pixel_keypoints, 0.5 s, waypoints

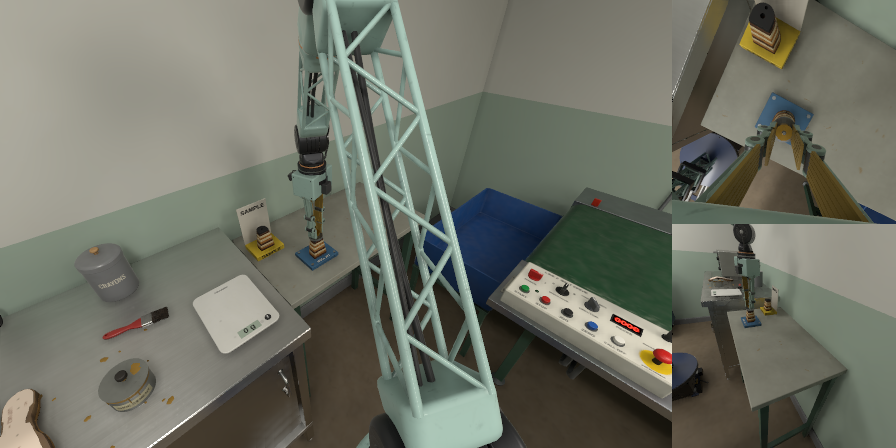R -74 19 1052, 0 80 60, 48 -53 70, 29. Camera 779, 0 -80 -60

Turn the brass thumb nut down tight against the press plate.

R477465501473507514484505488
